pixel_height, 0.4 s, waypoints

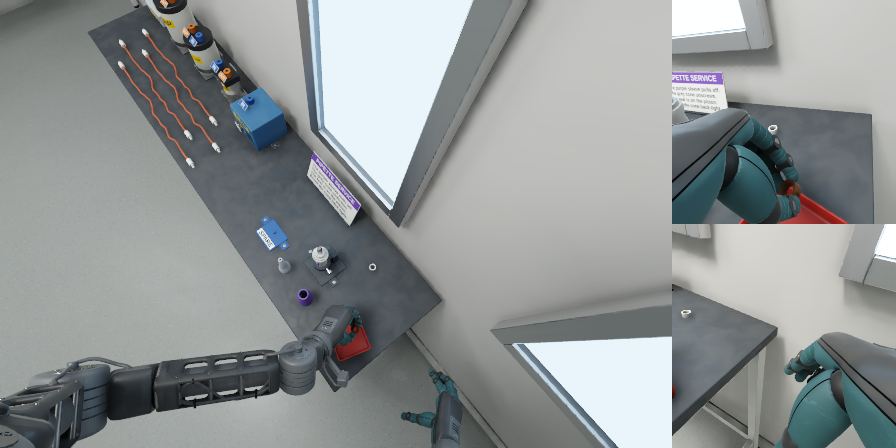R 198 866 -94, -32 91 27, 65 0 76, 96, tips 15 -12 123, 21 106 124, 4 106 125, -13 107 122. L 44 849 54, 39 92 -8, -26 2 -96, 11, tips 15 -32 124, 24 -58 125, 6 -57 125, -10 -43 56. Base. Camera 934, 0 93 36, 100 0 0

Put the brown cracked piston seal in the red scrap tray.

R419394068t500500500 L354332068498505496489t502484495i498508497m500508496r500500500 B500500500
